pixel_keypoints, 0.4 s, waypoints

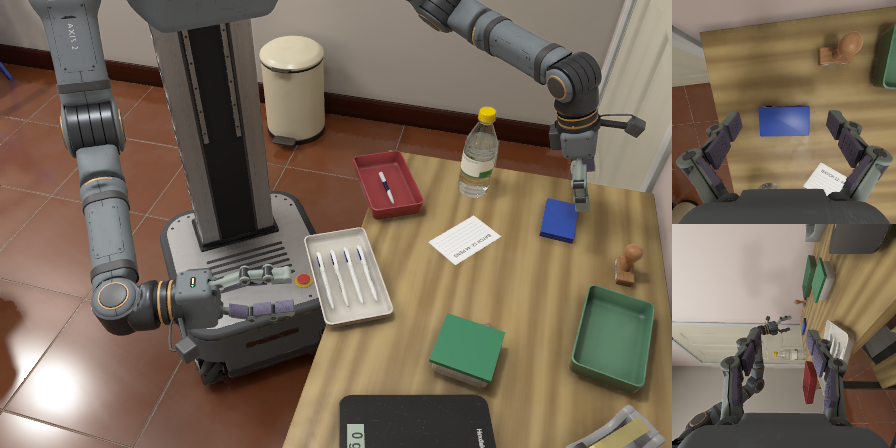R -78 99 861, 99 -8 7, 1 71 70, 62. L 454 -62 1085, 33 75 57, -36 66 -66, 106. Camera 1435, -1 -71 -70

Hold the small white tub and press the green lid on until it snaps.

R362612500 L742364498745479498751415498
